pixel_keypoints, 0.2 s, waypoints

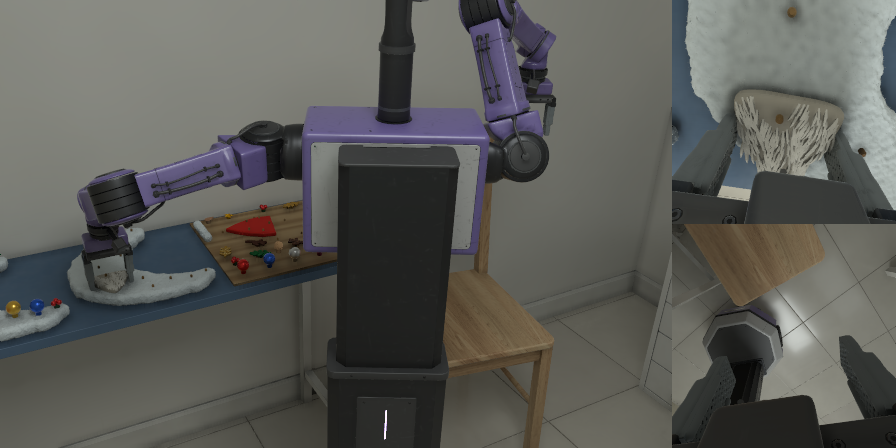R 463 -233 1780, -1 89 45, 100 2 -1, 94. L -529 131 1703, -2 89 45, 89 -19 41, 78. Base. Camera 927, 1 -89 -45

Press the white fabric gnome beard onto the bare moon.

R692285501662356501708357501 L268514501299573502252589499 B500500500
